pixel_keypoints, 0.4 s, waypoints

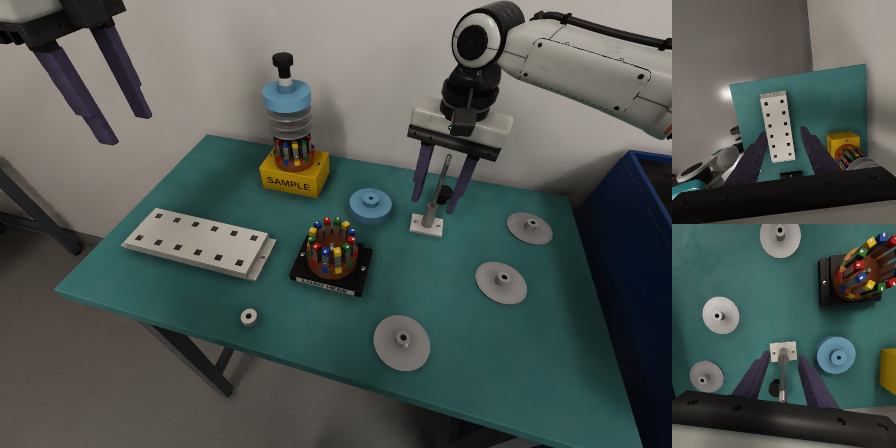R 174 -43 553, 0 67 74, -87 -36 33, 51. L -298 -144 440, 1 67 75, 27 -72 64, 60. Base. Head 5 49. Camera 462, 0 -66 -75

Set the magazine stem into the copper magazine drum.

R614389530615481528576462526 L232200501305324502265367503 B500500500
